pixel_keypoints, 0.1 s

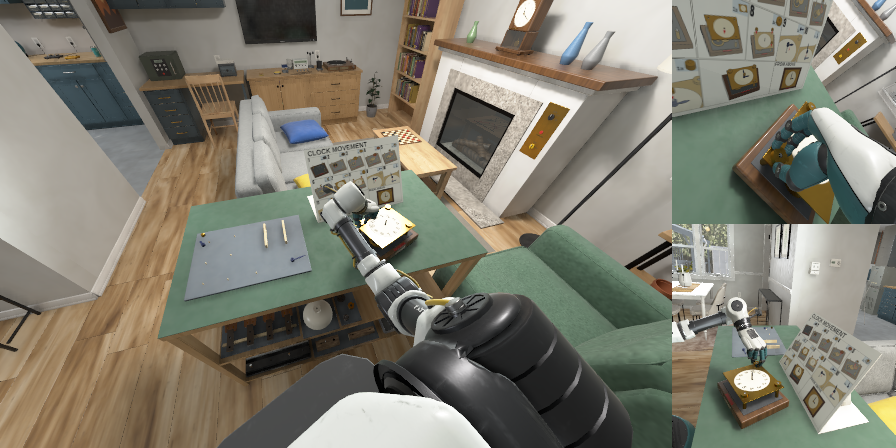R 94 -7 841, 1 69 72, 61 -57 55, 14, tips 12 30 124, 27 58 125, 5 59 125, -10 43 55, -22 42 50. Base. Head -35 46. Camera 698, 0 -69 -72

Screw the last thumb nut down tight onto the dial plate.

R527459500520500497527491504t500498500i501502500m500502500r500500500l501500500 B500500500
